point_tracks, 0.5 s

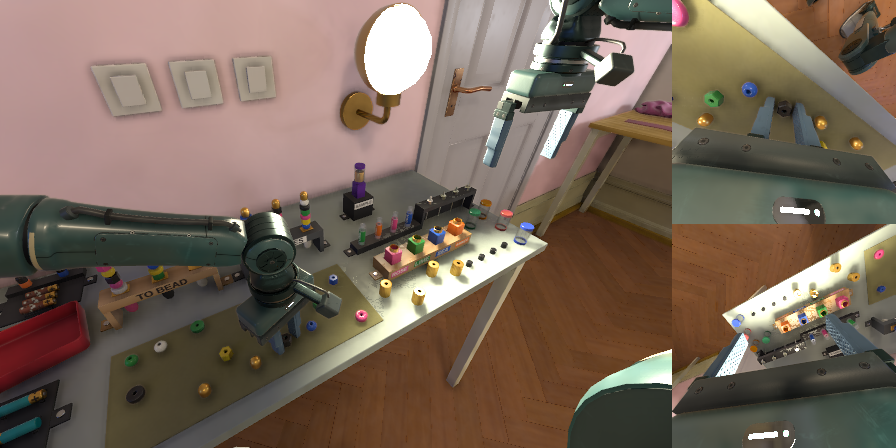R 303 -114 456, 0 81 59, -96 18 -24, 110. L -84 191 470, 1 80 60, -61 47 -63, 27. Base. Camera 1209, 0 -81 -59
0: (555.2, 69.8, 0.386)
1: (551.6, 148.5, 0.472)
2: (488.1, 157.7, 0.441)
10: (275.7, 289.5, 0.398)
11: (274.7, 347.4, 0.455)
12: (295.1, 326.8, 0.485)
base: (0.000, 0.000, 0.000)

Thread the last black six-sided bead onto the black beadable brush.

10: (275.7, 289.4, 0.398)
11: (280.8, 341.1, 0.463)
12: (289.6, 332.3, 0.476)
